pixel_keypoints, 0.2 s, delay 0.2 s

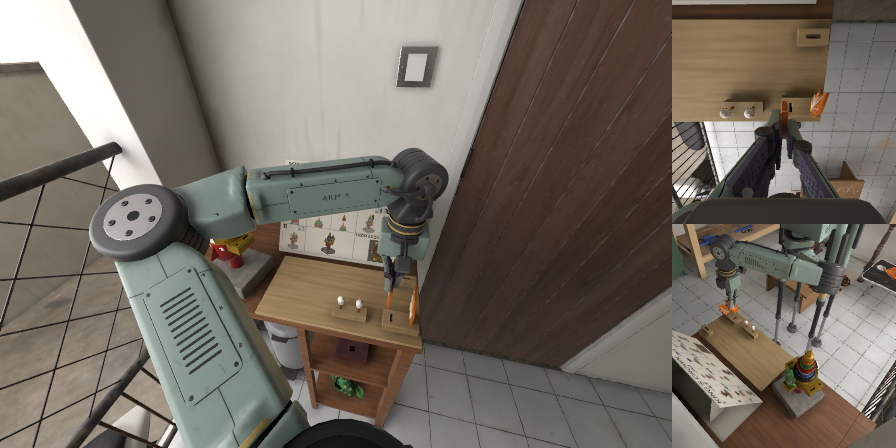R 123 121 512, 0 79 62, 98 13 -17, 4. Camera 568, 0 -79 -61

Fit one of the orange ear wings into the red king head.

R520482452513550459521553461
